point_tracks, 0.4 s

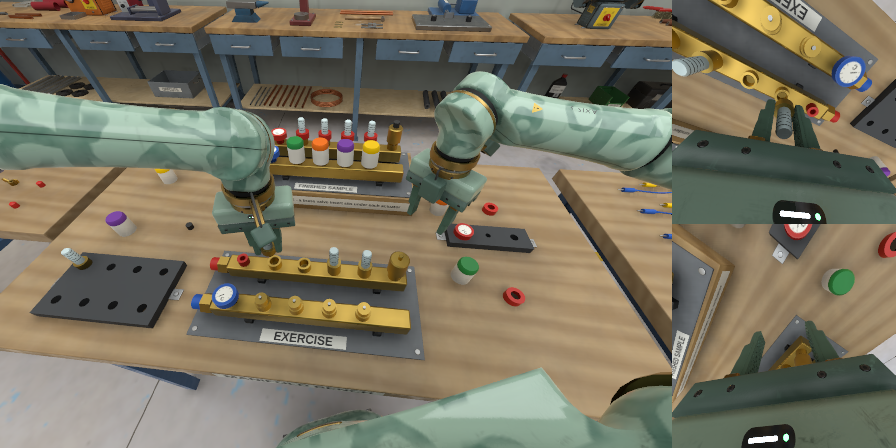R 178 -13 495, -1 65 76, 68 56 -47, 58. L -123 40 461, -2 64 77, -99 11 -12, 26. Base. Head -14 50. Camera 1382, 0 -64 -77
0: (447.8, 166.0, 0.403)
1: (410.2, 205.8, 0.513)
2: (444.0, 227.8, 0.476)
10: (252.0, 197.1, 0.369)
11: (254.0, 246.3, 0.459)
12: (279.6, 243.3, 0.464)
base: (0.000, 0.000, 0.000)
head: (-0.241, 0.871)

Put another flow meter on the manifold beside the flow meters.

0: (486.5, 168.9, 0.449)
1: (444.3, 205.0, 0.559)
2: (477.7, 224.8, 0.523)
10: (293.6, 206.3, 0.380)
11: (291.3, 254.6, 0.467)
12: (309.5, 247.0, 0.478)
